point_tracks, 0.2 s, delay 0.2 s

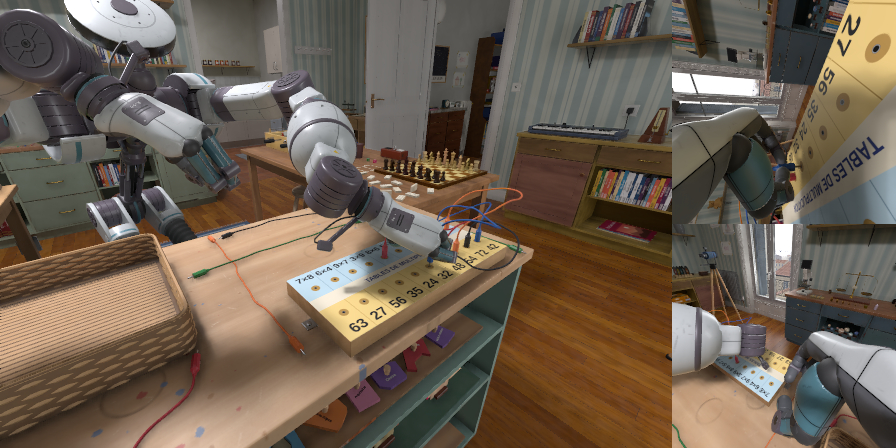R -188 -60 490, 29 63 72, 81 23 -53, 11, tips 24 36 133, 26 81 135, 9 54 93. L 197 58 609, 57 35 74, -72 -21 66, 0, tips 24 -43 134, 28 -68 136, 9 -56 78. Camera 372, -2 -91 -41
0: (167.6, 121.6, 0.404)
1: (213.0, 184.6, 0.499)
2: (224.7, 187.7, 0.482)
3: (0.024, 0.036, 0.133)
4: (0.026, 0.081, 0.135)
5: (0.009, 0.054, 0.093)
10: (409.5, 232.0, 0.520)
11: (428.1, 250.4, 0.616)
12: (437.5, 253.0, 0.603)
13: (0.024, -0.043, 0.134)
14: (0.028, -0.068, 0.136)
15: (0.009, -0.056, 0.078)

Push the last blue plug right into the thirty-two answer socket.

0: (167.8, 121.5, 0.404)
1: (213.0, 184.5, 0.499)
2: (224.9, 187.6, 0.482)
10: (408.7, 234.5, 0.523)
11: (427.4, 252.4, 0.618)
12: (436.7, 255.1, 0.605)
13: (0.025, -0.049, 0.130)
14: (0.029, -0.063, 0.133)
